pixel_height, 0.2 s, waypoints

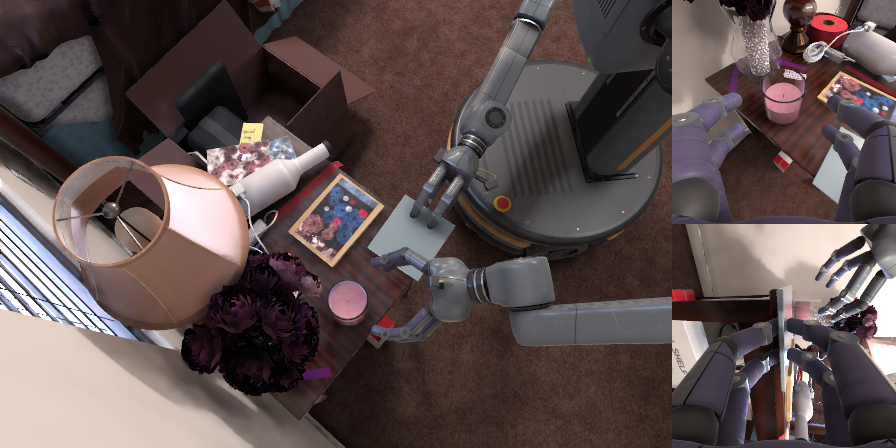R 121 1069 372, -58 12 -81, -7 -99 -10, 0, tips 22 -9 176, 22 11 176, -22 11 175, -22 -9 175. L 27 973 179, -83 55 1, 1 0 100, 107, tips 22 64 176, 22 -63 176, -22 -64 176, -22 64 176. Camera 1072, -7 95 32, 100 7 0

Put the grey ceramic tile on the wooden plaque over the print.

R424217003500500500499t500531481i500455470m500457471r500542471 L381297093500500501501t500500500i500500500m500500500r500500500
